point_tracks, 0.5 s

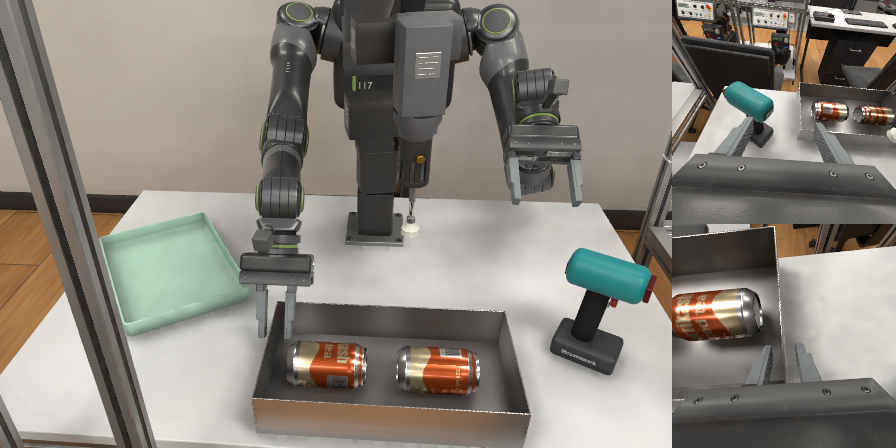R -96 168 899, -3 100 0, -100 -3 8, 30. L 325 -43 878, -7 90 -44, -100 -4 7, 80. Camera 657, -1 -85 -53
0: (277.1, 253.2, 0.899)
1: (290.2, 329.9, 0.897)
2: (258.9, 328.4, 0.900)
10: (538.2, 131.3, 0.931)
11: (512.3, 194.3, 0.882)
12: (578.4, 196.5, 0.874)

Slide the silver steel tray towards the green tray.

0: (276.6, 253.3, 0.899)
1: (280.3, 329.5, 0.898)
2: (267.7, 328.9, 0.899)
10: (538.2, 131.2, 0.931)
11: (512.3, 194.2, 0.882)
12: (578.4, 196.4, 0.874)
